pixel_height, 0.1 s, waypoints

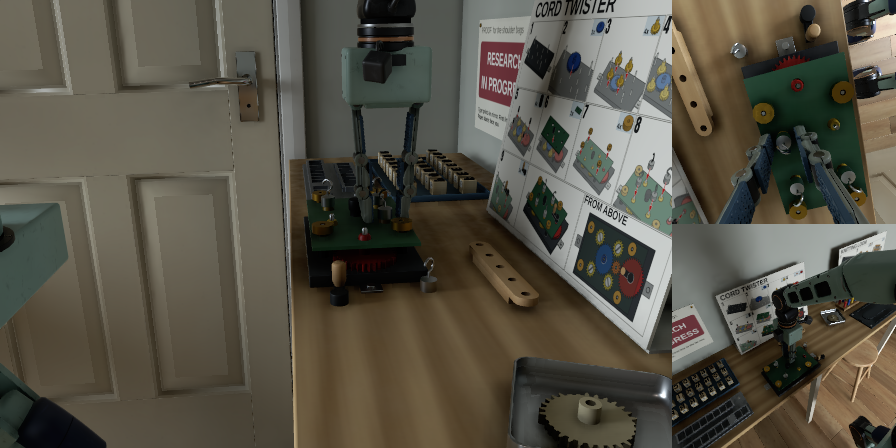R 55 197 704, 0 100 1, -100 0 -8, 30. Base. Camera 261, -1 30 95, 100 2 0

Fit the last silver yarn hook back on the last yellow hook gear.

R384183087500499500500 B500500500
